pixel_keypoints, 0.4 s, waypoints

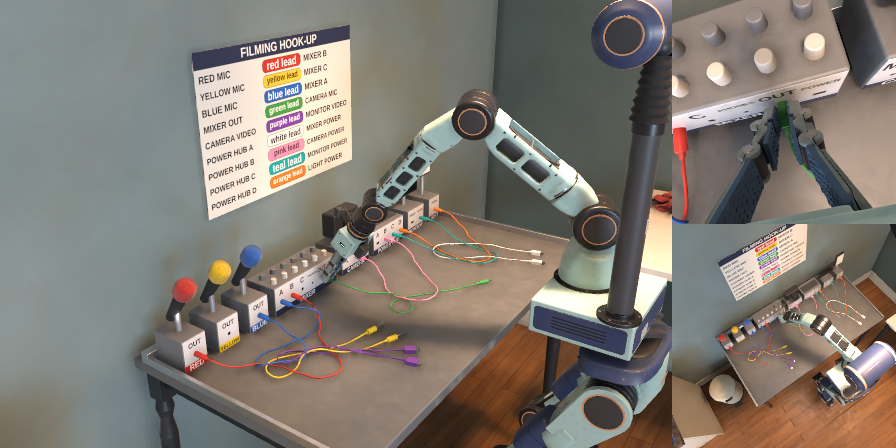R -21 137 1860, -42 66 63, 60 -31 73, 12. Base. Camera 899, -3 -92 -39

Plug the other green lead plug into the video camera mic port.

R510532500486578496497568504 B500500500
